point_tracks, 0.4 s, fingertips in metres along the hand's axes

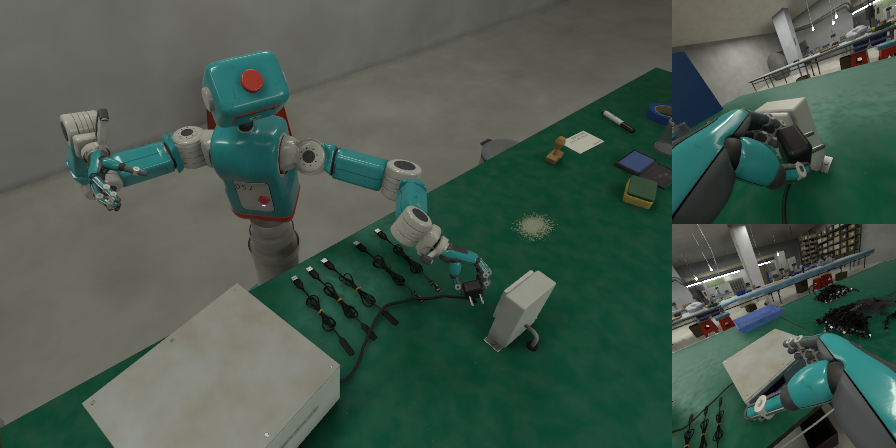R -348 -64 717, 90 43 7, -27 67 -69, 63, tips 10 -8 81, 14 69 82, 3 70 83, -8 70 80, -19 69 68. L 257 119 793, 30 95 12, -94 27 22, 31, tips 9 -9 82, 13 -50 83, 3 -50 83, -8 -50 81, -18 -46 72. Camera 760, 0 -72 -70
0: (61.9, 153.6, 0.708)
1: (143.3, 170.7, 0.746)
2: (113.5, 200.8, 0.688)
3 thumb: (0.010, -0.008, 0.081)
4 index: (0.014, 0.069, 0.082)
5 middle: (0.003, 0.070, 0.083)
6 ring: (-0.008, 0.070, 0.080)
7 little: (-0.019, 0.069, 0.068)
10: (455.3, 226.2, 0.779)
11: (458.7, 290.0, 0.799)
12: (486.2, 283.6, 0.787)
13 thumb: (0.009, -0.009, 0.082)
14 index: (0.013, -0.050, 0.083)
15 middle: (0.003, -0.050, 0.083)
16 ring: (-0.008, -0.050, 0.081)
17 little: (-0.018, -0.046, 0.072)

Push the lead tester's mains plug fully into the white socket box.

0: (62.0, 153.6, 0.708)
1: (143.3, 170.6, 0.746)
2: (113.5, 200.8, 0.688)
10: (456.2, 220.7, 0.811)
11: (469.6, 281.5, 0.820)
12: (486.4, 274.3, 0.822)
13 thumb: (0.010, -0.032, 0.076)
14 index: (0.013, -0.038, 0.080)
15 middle: (0.003, -0.044, 0.082)
16 ring: (-0.008, -0.045, 0.080)
